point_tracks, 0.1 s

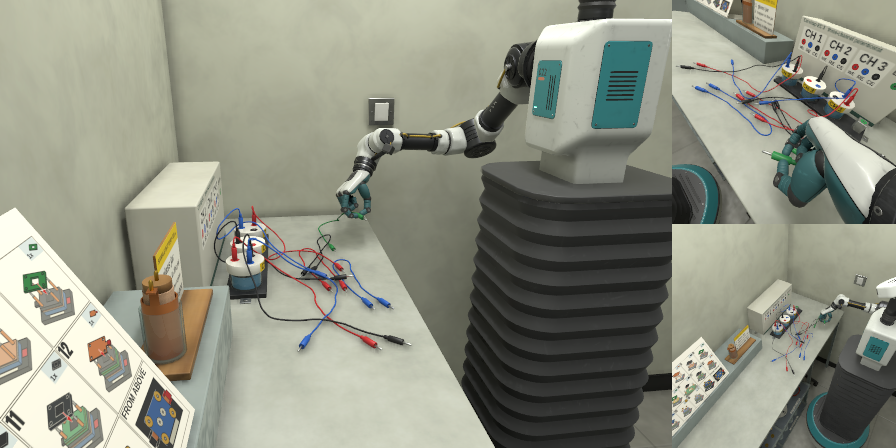R 63 -13 1344, 21 98 1, -85 18 -50, 0, tips 18 36 106, 19 56 108, 6 45 62, -10 41 56, -22 41 51. Base. Camera 512, 0 -95 -33
0: (348.7, 175.7, 1.343)
1: (360.6, 217.5, 1.349)
2: (354.7, 218.8, 1.339)
3: (0.018, 0.036, 0.106)
4: (0.019, 0.056, 0.108)
5: (0.006, 0.045, 0.062)
6: (-0.010, 0.041, 0.056)
7: (-0.022, 0.041, 0.051)
base: (0.000, 0.000, 0.000)

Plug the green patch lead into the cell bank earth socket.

0: (348.4, 154.6, 1.305)
1: (358.5, 197.4, 1.333)
2: (353.3, 199.1, 1.320)
3: (0.020, 0.054, 0.095)
4: (0.023, 0.038, 0.095)
6: (-0.011, 0.043, 0.055)
7: (-0.021, 0.041, 0.051)
